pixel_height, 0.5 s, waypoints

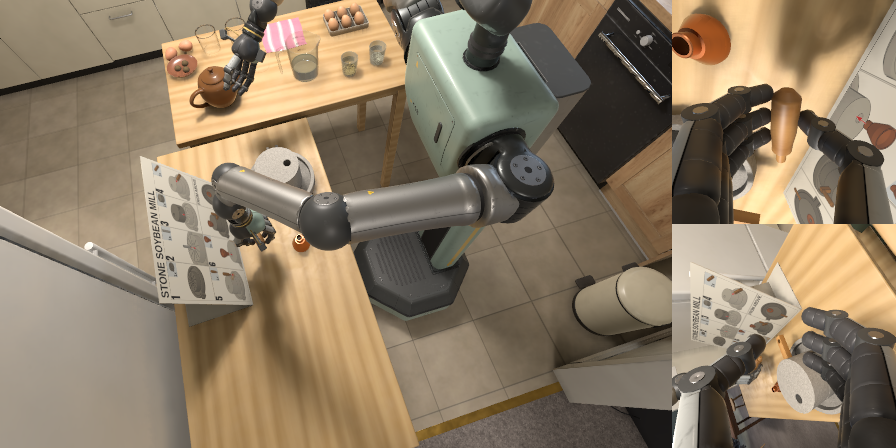R -343 813 822, -50 61 -62, 16 76 63, 33, tips 0 -26 145, 23 24 147, 0 24 147, -23 25 146. L -263 970 394, 4 100 4, -85 6 -53, 21, tips 0 21 145, 23 -18 146, 0 -18 147, -23 -18 146. Base. Camera 1065, -3 91 41, 100 4 0

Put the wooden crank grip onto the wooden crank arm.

R231085252500500500499t500499500i500500500m500500500r500500500 L254217146522471488486t500490497i500506498m500506498r500505498 B500500500
